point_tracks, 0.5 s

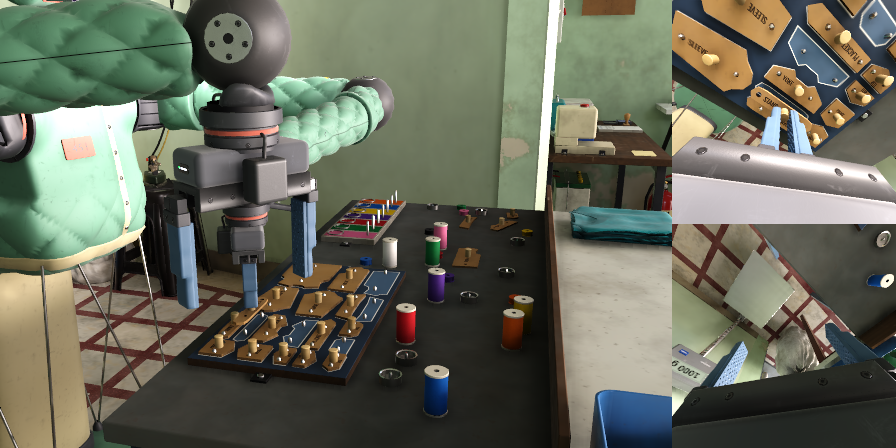R -79 48 612, 1 96 27, 78 -18 60, 110. L -132 113 1049, 1 96 27, 14 26 -95, 11. Camera 1250, -1 -96 -27
0: (241.4, 143.9, 0.579)
1: (181.8, 293.1, 0.573)
2: (305.2, 261.0, 0.651)
10: (245.8, 221.6, 1.017)
11: (249.8, 300.1, 1.034)
12: (249.4, 292.6, 1.064)

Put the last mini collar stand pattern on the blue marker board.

0: (241.0, 143.8, 0.579)
1: (181.4, 293.0, 0.573)
2: (304.8, 261.0, 0.651)
10: (245.9, 227.4, 1.019)
11: (249.8, 304.2, 1.041)
12: (249.6, 299.3, 1.061)
